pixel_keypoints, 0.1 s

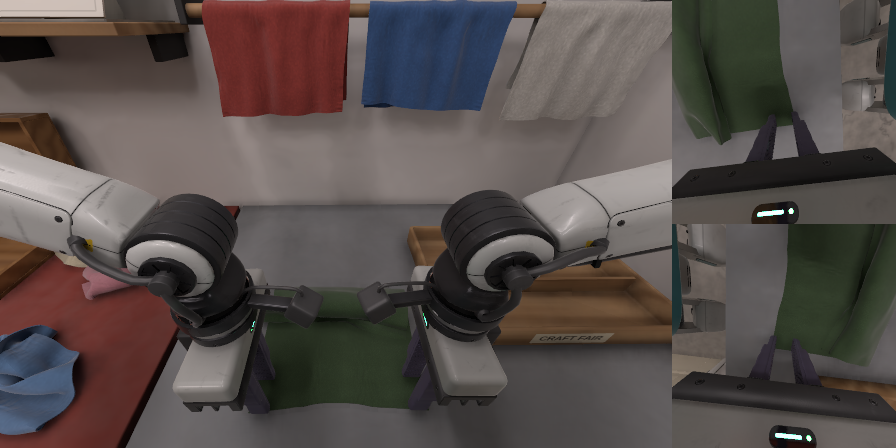R 108 218 360, -5 80 60, -1 -60 80, 29. L -100 221 358, 5 80 60, 0 60 -80, 29. Base. Camera 413, 0 -80 -60

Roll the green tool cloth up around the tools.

R602672513 L402679515 B500500500
